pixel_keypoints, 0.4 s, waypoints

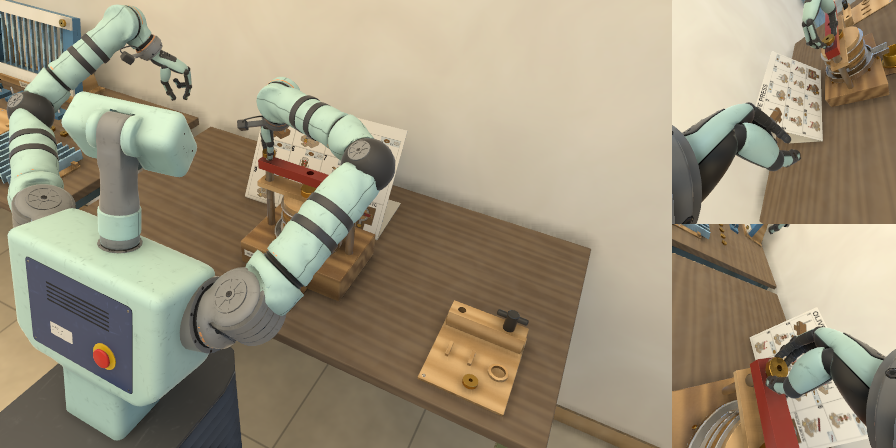R -155 -169 1255, -5 78 62, -21 -62 76, 24, tips 14 22 104, 20 59 105, 5 58 105. L -390 -319 1339, -5 79 62, -97 10 -20, 6, tips 13 -26 104, 13 -53 105, 6 -36 62. Base. Camera 1720, 5 -78 -62

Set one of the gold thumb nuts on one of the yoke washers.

R432321501434400498432384503t500498500i500502500m500502500 L337237500336308499350307501t500500500i500500500m500500500 B500500500
